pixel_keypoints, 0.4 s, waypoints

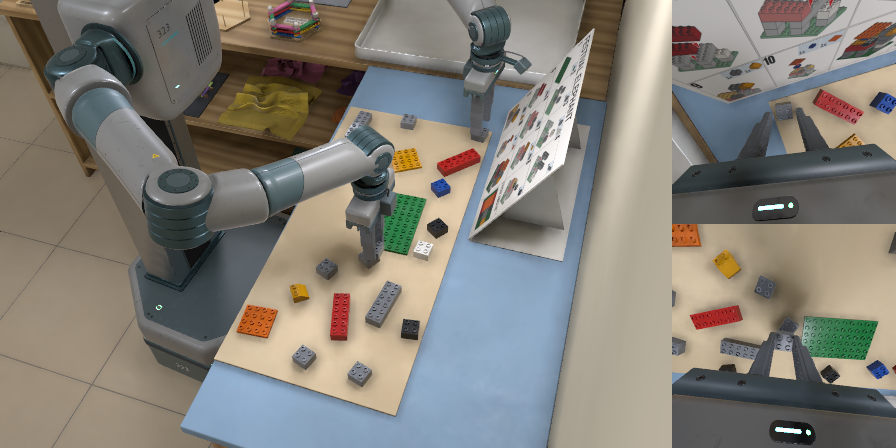R 74 45 1373, 8 65 76, 40 -71 57, 30. L 336 -235 1609, 9 65 76, -49 69 -53, 46. Camera 1142, -8 -65 -76

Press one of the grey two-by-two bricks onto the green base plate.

R565451541565515545567504532 L646286500
